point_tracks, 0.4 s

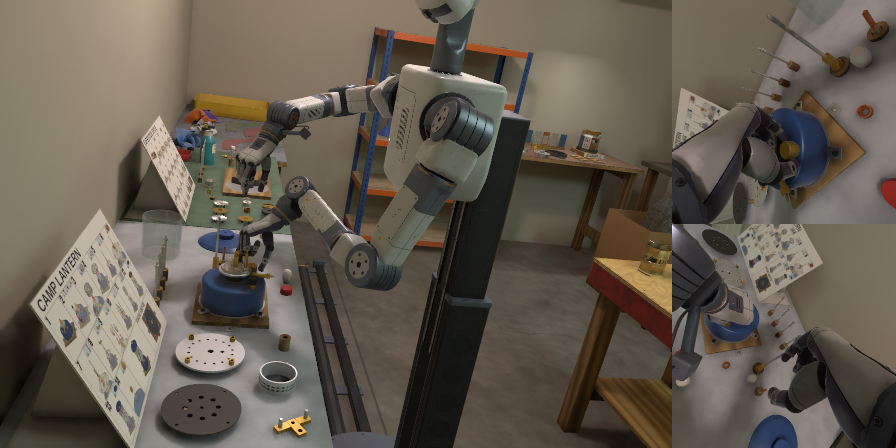R -225 -95 1596, -15 93 33, -59 18 -78, 27, tips 15 18 124, 15 77 126, 6 44 74, -10 40 66, -22 39 60. L -212 104 1483, -12 99 -3, 99 13 7, 18, tips 15 -24 124, 15 -70 125, 6 -43 74, -10 -40 66, -21 -39 59. Base. Camera 1538, 15 -93 -33
0: (256.8, 145.1, 1.556)
1: (258.2, 187.0, 1.615)
2: (245.9, 189.4, 1.578)
3: (0.015, 0.018, 0.124)
4: (0.015, 0.077, 0.126)
5: (0.006, 0.044, 0.074)
6: (-0.010, 0.040, 0.066)
7: (-0.022, 0.039, 0.060)
10: (257.0, 217.1, 1.487)
11: (258.5, 265.2, 1.485)
12: (243.4, 263.4, 1.482)
13: (0.015, -0.024, 0.124)
14: (0.015, -0.070, 0.125)
15: (0.006, -0.043, 0.074)
16: (-0.010, -0.040, 0.066)
17: (-0.021, -0.039, 0.059)
base: (0.000, 0.000, 0.000)

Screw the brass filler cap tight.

0: (256.7, 145.1, 1.557)
1: (258.2, 187.0, 1.615)
2: (245.9, 189.4, 1.578)
4: (0.015, 0.077, 0.125)
7: (-0.021, 0.039, 0.060)
10: (257.0, 217.1, 1.488)
11: (257.4, 264.9, 1.485)
12: (244.3, 263.4, 1.483)
13: (0.015, -0.025, 0.124)
14: (0.016, -0.063, 0.125)
15: (0.006, -0.043, 0.073)
16: (-0.009, -0.040, 0.066)
